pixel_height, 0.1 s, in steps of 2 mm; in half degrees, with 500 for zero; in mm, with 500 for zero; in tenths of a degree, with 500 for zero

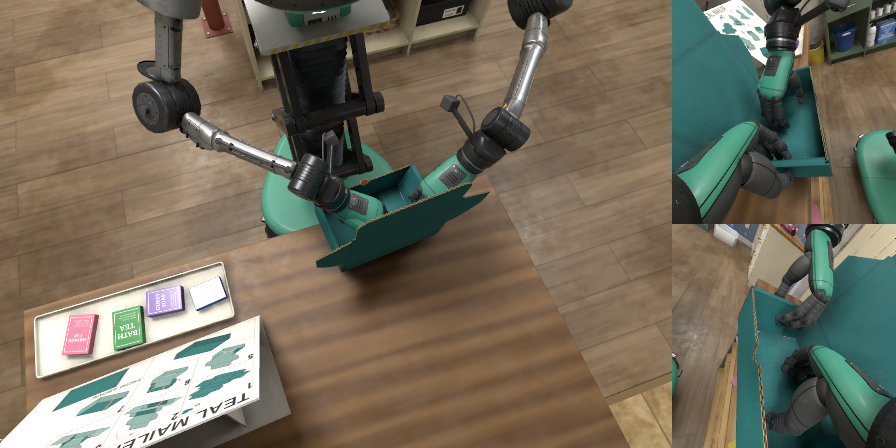R 65 781 312, 1 100 0, 98 -1 -19, 63, tips 14 7 124, 21 85 125, 4 86 125, -13 86 122, -28 88 109. L 188 747 363, -12 98 17, 70 -4 71, 17, tips 13 -32 124, 21 -60 124, 5 -69 126, -12 -75 121, -25 -76 109. Base. Camera 1598, 1 93 37, 100 -1 0

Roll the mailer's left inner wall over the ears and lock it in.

R361223401500500499497t501502501i500500500m500500500r500500500l500500500 L421195425495503497486t501497499i500500499m500501499r500500500l500500500 B500500500
